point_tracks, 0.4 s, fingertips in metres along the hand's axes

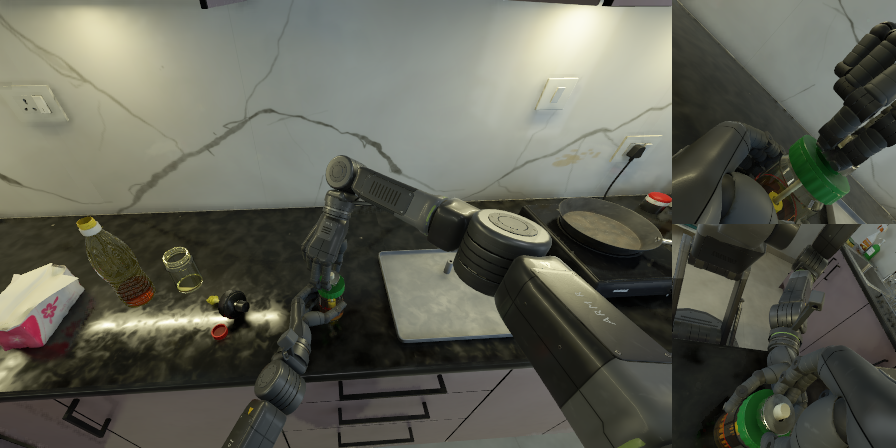R -12 114 620, 1 76 65, -48 57 -67, 36, tips 15 21 125, 24 73 125, 7 73 125, -10 40 66, -21 39 60. L -11 171 669, 78 -30 55, 62 51 -60, 51, tips 15 -12 124, 21 -78 125, 4 -79 125, -12 -80 121, -27 -88 110. Base. Head -3 40. Camera 624, 0 -77 -64
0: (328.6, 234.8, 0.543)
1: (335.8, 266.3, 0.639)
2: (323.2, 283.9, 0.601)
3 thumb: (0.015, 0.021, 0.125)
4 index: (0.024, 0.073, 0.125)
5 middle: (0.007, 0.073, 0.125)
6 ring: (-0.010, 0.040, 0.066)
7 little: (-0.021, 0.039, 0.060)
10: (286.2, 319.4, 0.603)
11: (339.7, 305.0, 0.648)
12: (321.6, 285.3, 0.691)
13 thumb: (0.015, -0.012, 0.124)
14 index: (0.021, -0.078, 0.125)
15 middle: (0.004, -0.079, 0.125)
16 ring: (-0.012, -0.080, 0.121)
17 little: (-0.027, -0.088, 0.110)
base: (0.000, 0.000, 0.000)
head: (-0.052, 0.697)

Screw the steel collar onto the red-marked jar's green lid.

0: (328.6, 234.3, 0.543)
1: (334.3, 269.2, 0.632)
2: (324.4, 280.4, 0.607)
3 thumb: (0.017, 0.038, 0.120)
4 index: (0.023, 0.065, 0.124)
5 middle: (0.006, 0.065, 0.123)
6 ring: (-0.010, 0.040, 0.064)
7 little: (-0.021, 0.039, 0.058)
10: (286.0, 319.4, 0.604)
11: (337.5, 302.8, 0.652)
12: (323.1, 287.2, 0.686)
13 thumb: (0.017, -0.040, 0.119)
14 index: (0.020, -0.062, 0.123)
15 middle: (0.004, -0.070, 0.124)
16 ring: (-0.012, -0.076, 0.121)
17 little: (-0.027, -0.089, 0.110)
head: (-0.050, 0.695)
